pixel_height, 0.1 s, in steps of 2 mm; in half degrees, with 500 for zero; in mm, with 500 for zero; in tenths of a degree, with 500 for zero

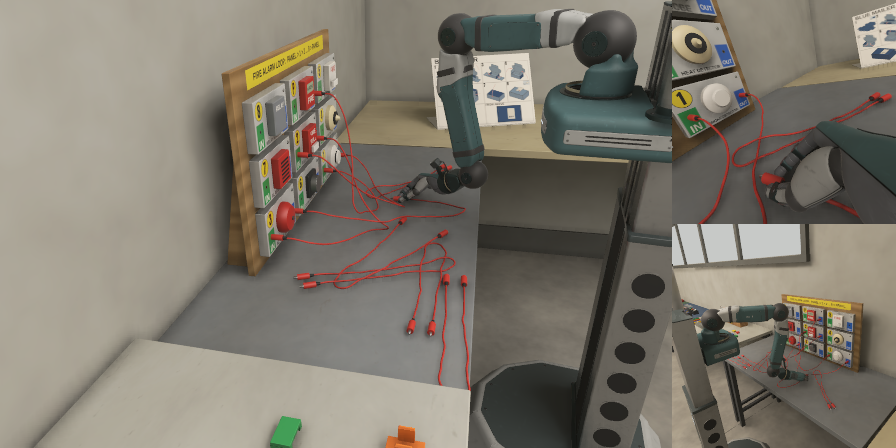R 172 630 1417, -82 58 1, 3 2 100, 2, tips 16 34 125, 16 60 126, 6 43 74. Base. Camera 1442, -2 45 89, 100 4 0

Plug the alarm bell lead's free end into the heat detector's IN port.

R401197405500500500498t501516494i502484494m500500497
